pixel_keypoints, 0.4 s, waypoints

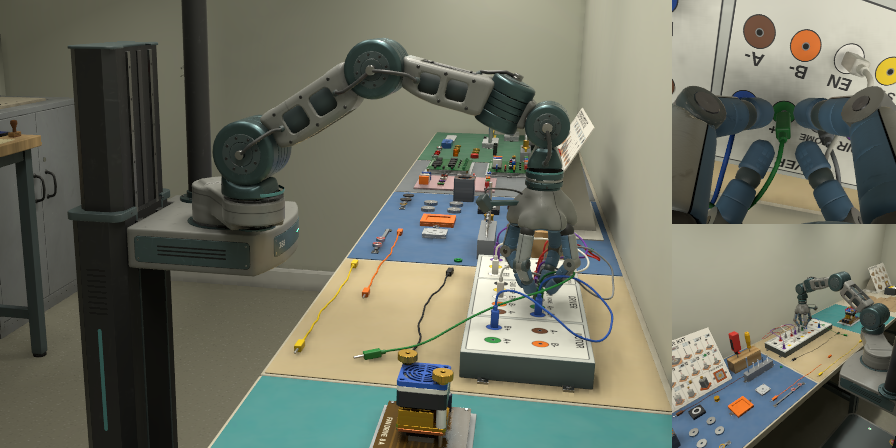R 335 94 1421, 0 97 25, 66 -19 73, 32, tips 0 -24 158, 24 0 158, 0 27 159, -24 0 158. Base. Camera 525, 1 -97 -24

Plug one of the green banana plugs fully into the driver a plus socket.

R705478500694587502706578498t500505500i495500500m500492499r505500500 B500500500
